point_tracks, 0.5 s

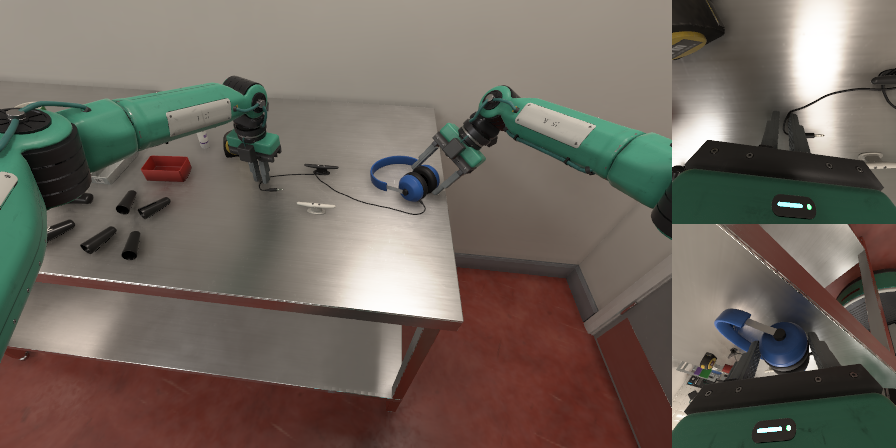R 218 -111 789, -58 59 56, 56 79 -25, 69. L -186 -118 826, 0 67 74, 94 25 -23, 14. Camera 1403, 0 -67 -75
0: (466.7, 139.6, 0.721)
1: (414.7, 162.7, 0.800)
2: (438.4, 190.8, 0.777)
10: (251.4, 134.1, 0.737)
11: (266.6, 177.2, 0.822)
12: (254.4, 174.3, 0.830)

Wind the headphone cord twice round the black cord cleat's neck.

0: (466.6, 139.8, 0.721)
1: (416.0, 164.3, 0.799)
2: (437.0, 189.3, 0.779)
10: (249.9, 127.1, 0.724)
11: (271.4, 168.8, 0.817)
12: (247.1, 171.6, 0.810)
